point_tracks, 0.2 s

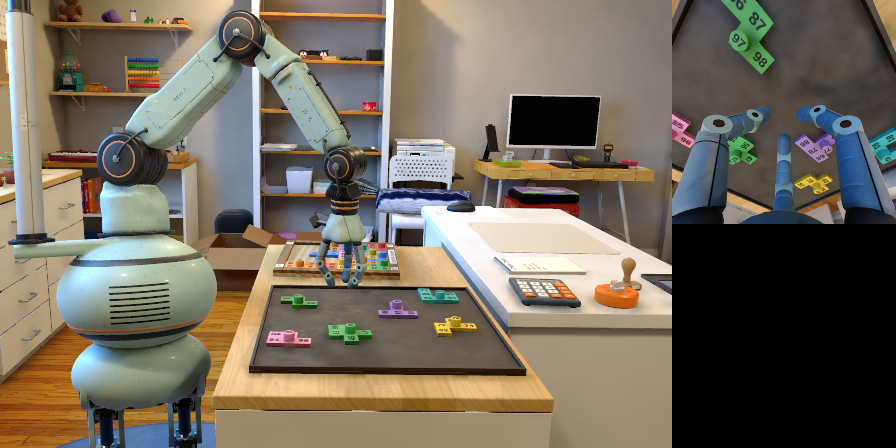R 15 121 1352, -2 97 22, 96 -4 28, 34, tips 0 -25 147, 22 13 147, -21 12 147. Base. Camera 1197, 2 -98 -21
0: (343.3, 225.0, 1.326)
1: (330.0, 279.6, 1.345)
2: (353.7, 277.9, 1.360)
3: (0.000, -0.025, 0.147)
4: (0.022, 0.013, 0.147)
5: (-0.021, 0.012, 0.147)
base: (0.000, 0.000, 0.000)

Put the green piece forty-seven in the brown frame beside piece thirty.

0: (346.6, 230.6, 1.275)
1: (332.9, 287.5, 1.293)
2: (357.3, 285.6, 1.309)
5: (-0.021, 0.013, 0.146)
